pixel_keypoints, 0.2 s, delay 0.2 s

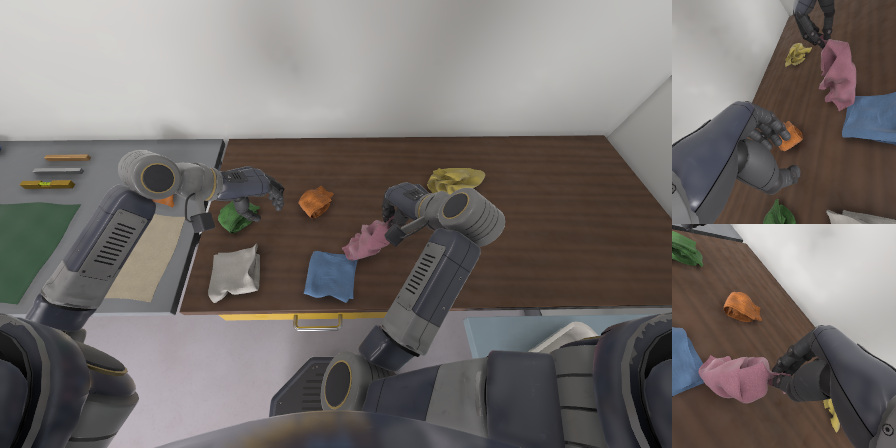R 126 -9 624, -6 44 90, -40 -84 38, 0, tips 15 41 125, 22 53 126, 6 52 126, -13 47 122, -28 49 109. L -154 -29 609, 12 47 88, -83 54 -17, 36, tips 15 -22 124, 21 -72 125, 4 -72 125, -12 -73 122, -28 -74 109. Base. Head 0 57. Camera 1470, 0 -54 -84

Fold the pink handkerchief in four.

R569454508556501507552490507t505540477i497477489m499488494r500500500l500500500 Lt500500500i500500500m500500500r500500500l500500500 B500500500
